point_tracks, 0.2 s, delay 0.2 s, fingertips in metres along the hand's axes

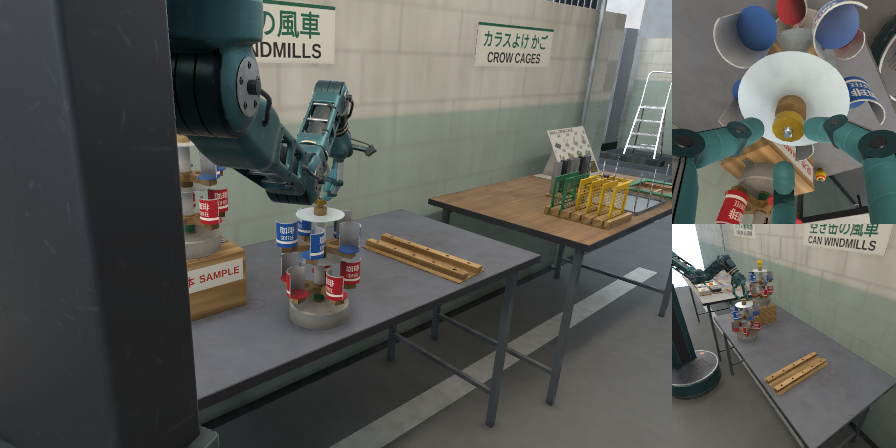R -35 -83 1191, -23 88 41, -44 28 -85, 38, tips 0 -27 153, 23 14 153, -24 14 153. Base. Camera 643, 2 -95 -32
0: (332.2, 141.2, 1.142)
1: (326.1, 185.8, 1.216)
2: (315.0, 191.2, 1.167)
3 thumb: (0.000, -0.027, 0.153)
4 index: (0.023, 0.014, 0.153)
5 middle: (-0.024, 0.014, 0.153)
base: (0.000, 0.000, 0.000)

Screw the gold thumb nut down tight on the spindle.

0: (331.8, 150.0, 1.149)
1: (325.3, 194.0, 1.222)
2: (314.2, 199.4, 1.172)
5 middle: (-0.023, 0.014, 0.153)
